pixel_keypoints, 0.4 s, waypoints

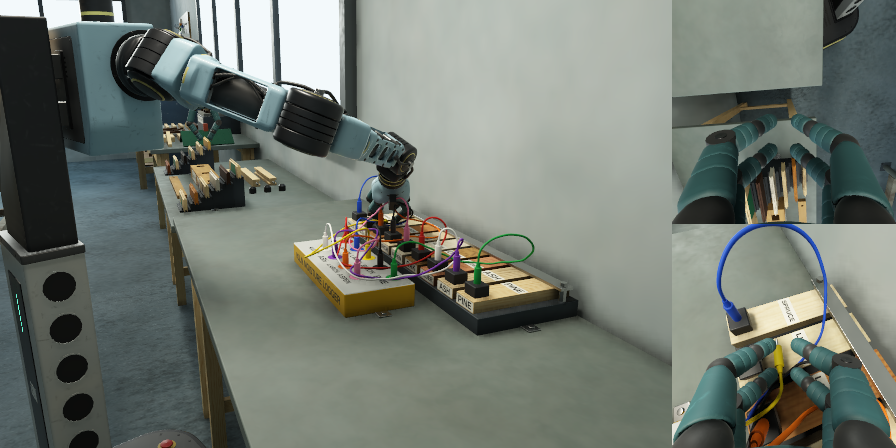R 122 -26 1331, 1 53 85, 100 -2 0, 14, tips 19 -15 131, 19 15 131, -19 15 131, -19 -15 131. L -388 -262 1673, 4 98 19, -97 8 -25, 14, tips 19 15 131, 19 -15 131, -19 -15 131, -19 15 131. Base. Camera 419, -2 -96 -27

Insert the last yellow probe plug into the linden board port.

R559424519540483500556481508t500501501i500500500m500500500r500500500 L366305500365367501374367500t500500500i500500500m500500500r500500500
